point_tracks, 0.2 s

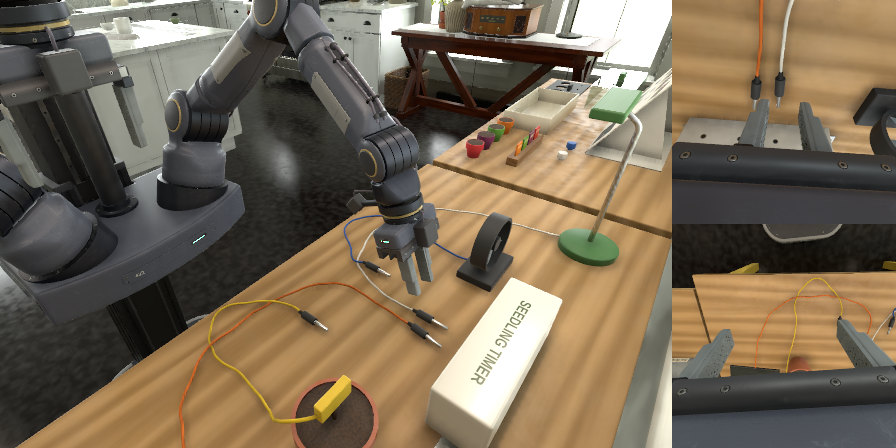R -285 -81 443, 3 82 58, 60 -48 64, 110. L 141 95 645, 29 89 36, 66 -46 60, 31. Base. Camera 529, -3 -82 -58
0: (37.9, 39.3, 0.374)
1: (24.8, 175.4, 0.401)
2: (140.1, 134.4, 0.484)
10: (402.9, 215.8, 0.601)
11: (426.6, 271.8, 0.660)
12: (410.7, 288.2, 0.629)
base: (0.000, 0.000, 0.000)

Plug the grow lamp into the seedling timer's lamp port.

0: (38.1, 39.3, 0.374)
1: (24.9, 175.4, 0.402)
2: (140.2, 134.3, 0.485)
10: (407.1, 230.3, 0.606)
11: (430.9, 284.6, 0.664)
12: (415.4, 301.6, 0.633)
